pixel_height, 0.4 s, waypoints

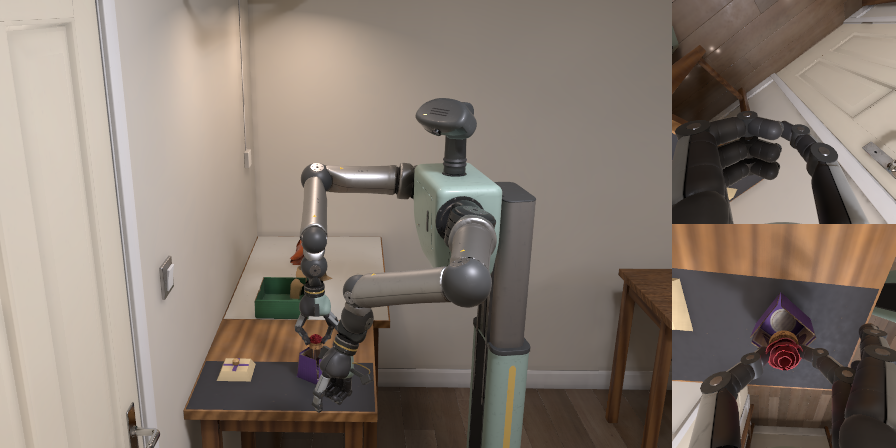R -65 949 1813, 1 100 0, 99 -1 14, 28, tips 0 -24 145, 23 87 141, 0 22 147, -23 87 140. L -42 917 1413, -38 91 -18, -54 -38 -75, 0, tips 0 0 145, 23 -11 108, 0 -11 108, -23 -11 108. Base. Camera 1073, 0 31 95, 100 0 0

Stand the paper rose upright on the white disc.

R314352081506500500485t500505499i500501500m500493498r500500500 L319405156500500500501t500500500i500500501m500499500r500500501 B500500500
